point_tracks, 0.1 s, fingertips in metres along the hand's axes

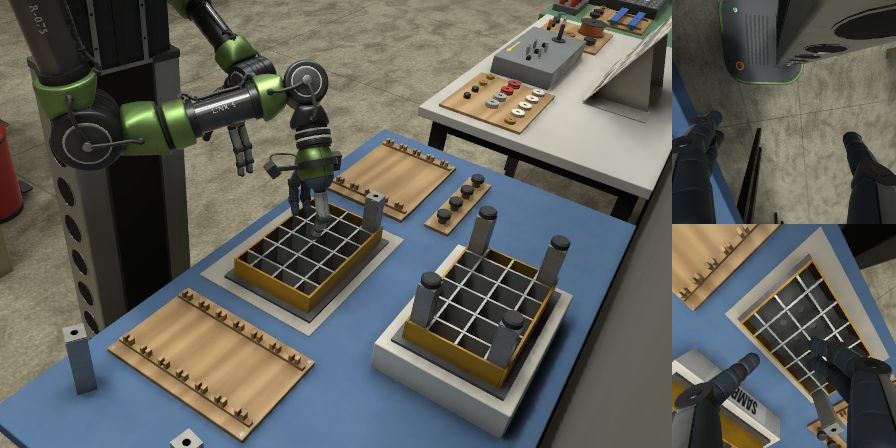R -48 -9 1114, -11 78 62, -40 -61 69, 53, tips 0 -35 145, 12 35 147, -12 35 147. L -252 -165 1430, -17 75 64, -68 -56 47, 126, tips 0 75 145, 12 -74 147, -12 -74 147. Base. Camera 822, 9 -80 -60
0: (313.8, 161.5, 1.040)
1: (315.5, 230.5, 1.089)
2: (300.5, 205.7, 1.140)
3 thumb: (0.000, -0.035, 0.145)
4 index: (0.012, 0.035, 0.147)
5 middle: (-0.012, 0.035, 0.147)
10: (227.8, 105.3, 1.353)
11: (206.2, 134.9, 1.465)
12: (244.2, 167.4, 1.396)
13 thumb: (0.000, 0.075, 0.145)
14 index: (0.012, -0.074, 0.147)
15 middle: (-0.012, -0.074, 0.147)
base: (0.000, 0.000, 0.000)

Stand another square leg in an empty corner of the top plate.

0: (282.8, 174.1, 1.000)
1: (281.6, 245.8, 1.047)
2: (276.0, 218.4, 1.102)
3 thumb: (0.000, -0.036, 0.145)
4 index: (0.012, 0.036, 0.147)
10: (227.6, 105.2, 1.353)
11: (206.1, 134.9, 1.465)
12: (244.1, 167.3, 1.395)
